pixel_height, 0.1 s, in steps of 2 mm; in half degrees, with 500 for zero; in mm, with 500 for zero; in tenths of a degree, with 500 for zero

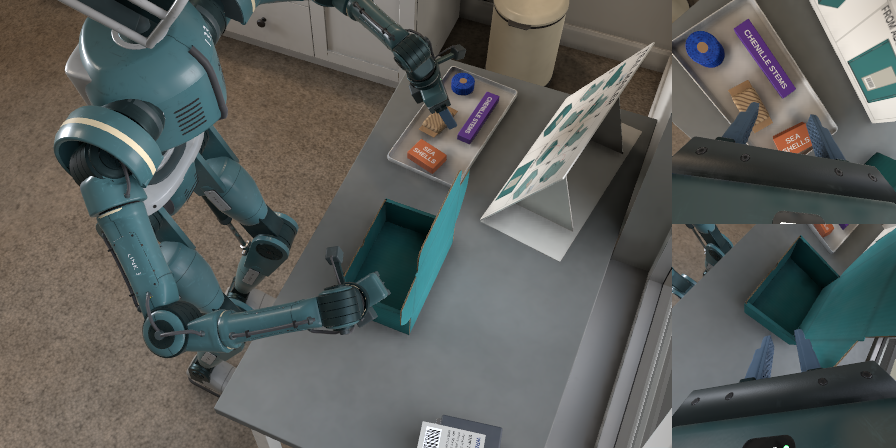R -18 1352 748, 20 81 55, 84 -43 32, 30. L 169 1435 1256, 39 92 3, 18 -4 -98, 68. Base. Camera 2322, -5 83 56, 100 5 0

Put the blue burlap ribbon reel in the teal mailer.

R373291493528512510500 L453091441500481504500
